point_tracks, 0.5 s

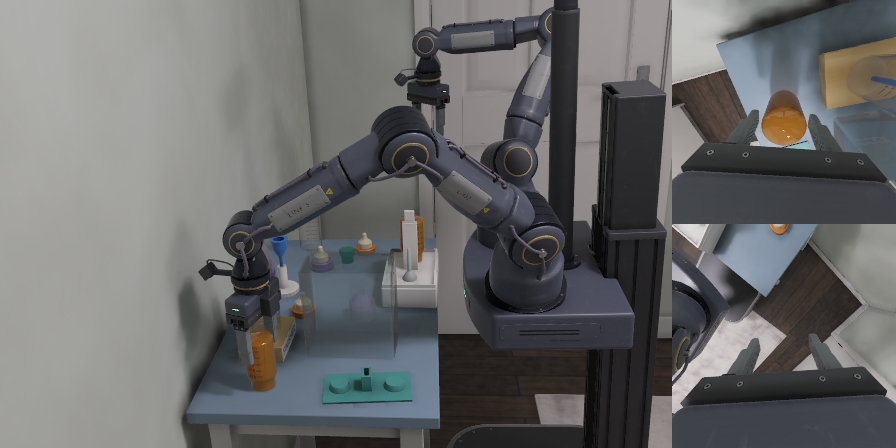R 243 -249 1856, 7 92 38, -61 -26 75, 70. L -140 224 1293, 7 92 38, 44 -37 82, 71. Base. Camera 1571, -7 -92 -38
0: (426.9, 82.6, 1.810)
1: (440.1, 131.1, 1.822)
2: (415.8, 125.5, 1.889)
10: (251.1, 287.0, 1.248)
11: (271.4, 333.0, 1.331)
12: (244.9, 358.4, 1.256)
base: (0.000, 0.000, 0.000)

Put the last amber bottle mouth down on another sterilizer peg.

10: (250.8, 286.9, 1.248)
11: (265.9, 338.0, 1.315)
12: (250.7, 352.6, 1.272)
